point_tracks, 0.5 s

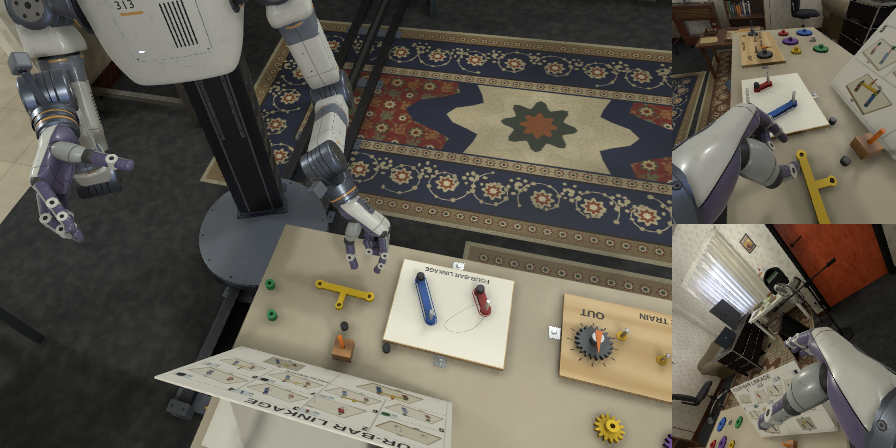R -335 -41 705, 87 46 -17, -49 78 -40, 96, tips 15 -12 123, 21 106 124, 4 106 125, -13 107 122, -28 104 102. L 61 83 1012, -6 94 34, -96 -15 22, 18, tips 15 -24 124, 15 -70 126, 7 -43 74, -10 -41 65, -21 -39 59. Base. Camera 949, -10 -57 -82
0: (31.2, 156.7, 0.725)
1: (123.9, 163.7, 0.728)
2: (68.2, 226.1, 0.682)
3: (0.015, -0.012, 0.123)
4: (0.021, 0.106, 0.124)
5: (0.004, 0.106, 0.125)
6: (-0.013, 0.107, 0.122)
7: (-0.028, 0.104, 0.102)
10: (370.2, 207.7, 0.970)
11: (355.9, 262.5, 1.016)
12: (374.3, 265.6, 1.008)
13: (0.015, -0.024, 0.124)
14: (0.015, -0.070, 0.126)
15: (0.007, -0.043, 0.074)
16: (-0.010, -0.041, 0.065)
17: (-0.021, -0.039, 0.059)
base: (0.000, 0.000, 0.000)

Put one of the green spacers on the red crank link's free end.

0: (31.4, 156.7, 0.725)
1: (124.0, 163.7, 0.728)
2: (68.3, 226.0, 0.682)
10: (322.1, 211.3, 0.982)
11: (300.0, 260.5, 1.032)
12: (315.1, 268.3, 1.018)
15: (0.006, -0.043, 0.074)
16: (-0.010, -0.040, 0.066)
17: (-0.021, -0.040, 0.058)
